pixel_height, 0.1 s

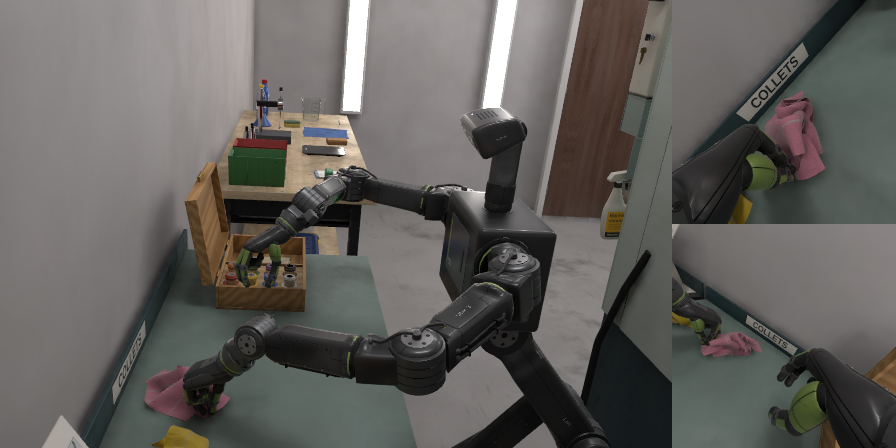R -142 634 1287, -5 95 -29, -95 -14 -27, 36, tips 15 21 124, 24 73 126, 6 73 125, -10 41 66, -22 39 59. L -204 775 1002, -1 100 3, 97 2 -26, 0, tips 14 -39 126, 22 -45 124, 8 -52 127, -10 -40 62, -21 -40 56. Base. Camera 792, 2 35 94, 100 -7 0

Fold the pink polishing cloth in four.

R257281158t500500500i500500500m500500500r500500499l500500500 L207408011500500499500t505459481i497512494m496520488r500500497l500499498 B500500500
